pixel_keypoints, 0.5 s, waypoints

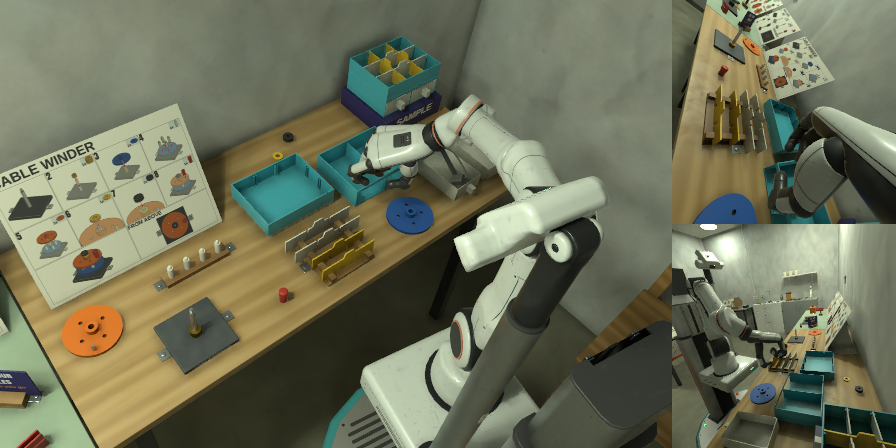R 96 -92 1411, -19 45 87, -98 -11 -15, 22, tips 23 36 154, 24 97 157, 8 61 105, -14 57 93, -30 55 84. Base. Camera 1913, 7 -64 -77

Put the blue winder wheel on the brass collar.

R580416564579472545563468551t500500500i500500500m500500500l500500500 B500500500
